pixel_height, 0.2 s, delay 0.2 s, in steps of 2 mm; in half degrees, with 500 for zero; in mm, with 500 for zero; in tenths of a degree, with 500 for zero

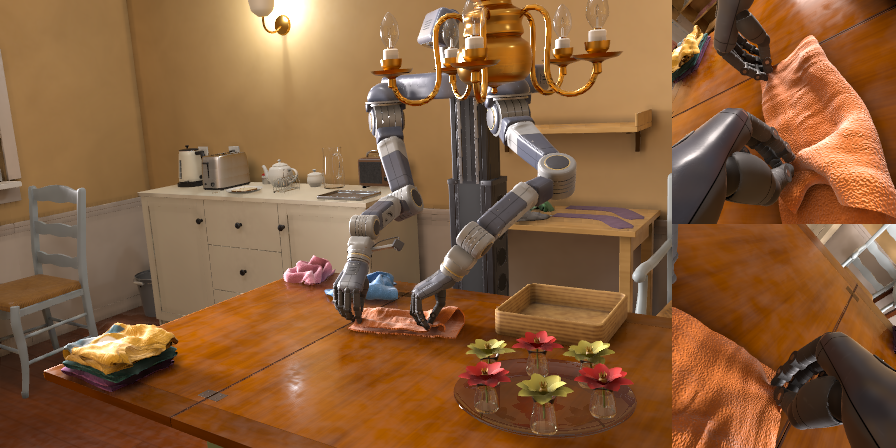R 16 571 1655, -1 100 0, -41 0 -91, 0, tips 16 49 120, 23 59 126, 4 55 124, -13 52 122, -28 53 109. L 189 572 1580, 0 100 0, 97 0 -25, 0, tips 15 -48 121, 22 -60 126, 5 -57 125, -13 -52 122, -28 -54 109. Base. Camera 1362, -1 19 98, 100 7 0

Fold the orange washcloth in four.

R357319391500500500500t500501499i498492497m501500499r500507500l500507500 L430325390t501499499i499509497m500501499r500494500l500494500 B500500500
